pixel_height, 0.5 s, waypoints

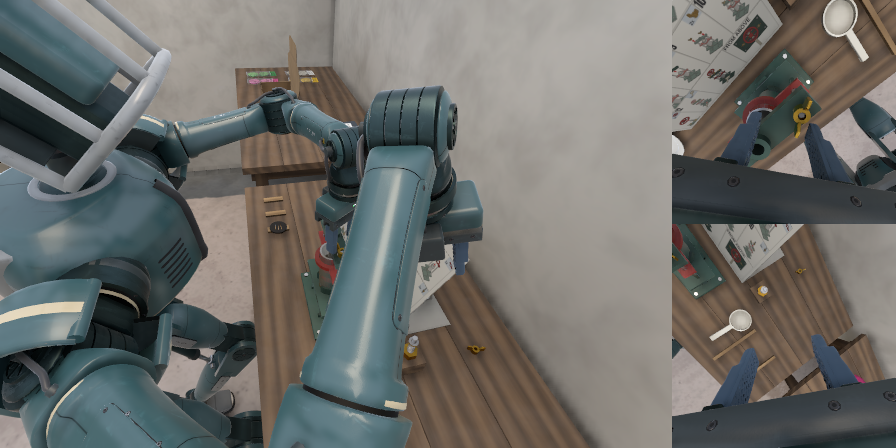R 137 312 272, 33 94 10, 94 -33 -9, 60. L 37 464 468, 0 100 0, -68 0 -73, 50. Base. Camera 749, 4 67 74, 100 -5 0

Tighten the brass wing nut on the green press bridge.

R428266436 L358236287500470500500 B500500500
